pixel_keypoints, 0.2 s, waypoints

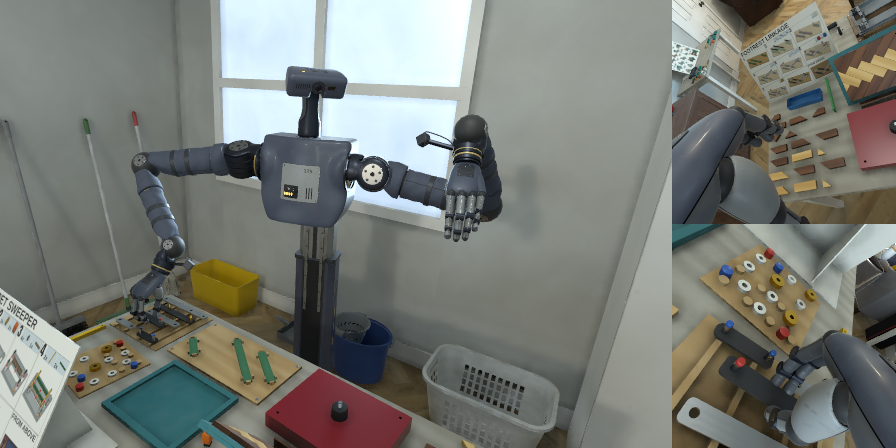R -574 284 1216, -7 95 30, -53 22 -82, 18, tips 15 31 125, 24 64 125, 6 63 126, -10 41 57, -21 40 52. L 248 4 852, -6 95 30, 27 -28 92, 96, tips 15 12 123, 21 -106 124, 4 -106 125, -13 -107 122, -28 -104 102. Base. Camera 718, 6 -95 -30

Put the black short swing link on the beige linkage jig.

R315577487322628483316633492t501511497i499495499m500493498r500500499l500500500 L622419500 B500500500
